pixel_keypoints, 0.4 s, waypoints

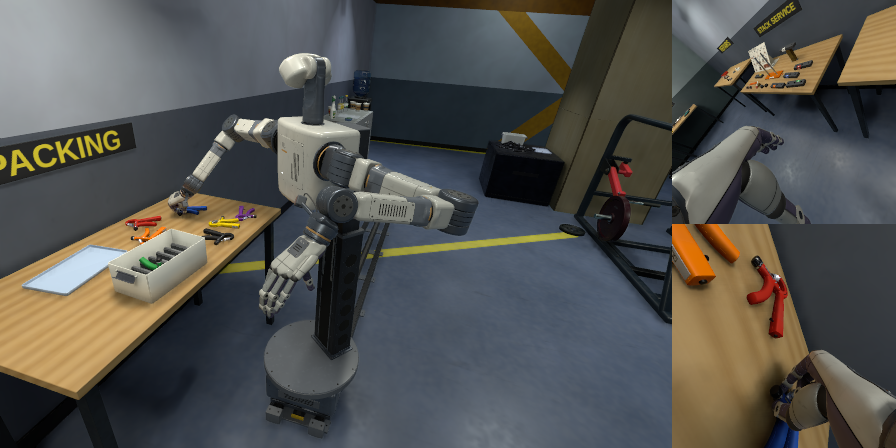R -771 -58 1707, -8 60 80, -100 -4 -6, 3, tips 15 35 124, 15 61 126, 6 44 69, -10 40 61, -21 39 56. L -101 152 732, -7 90 43, 76 -23 61, 96, tips 15 12 123, 21 -106 124, 4 -106 125, -13 -107 122, -28 -104 102. Base. Camera 767, 7 -90 -44

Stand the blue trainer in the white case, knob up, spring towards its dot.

R338451498347476498344476498t501509497i502490497m500500495r500501495l500500498 L453532500 B500500500
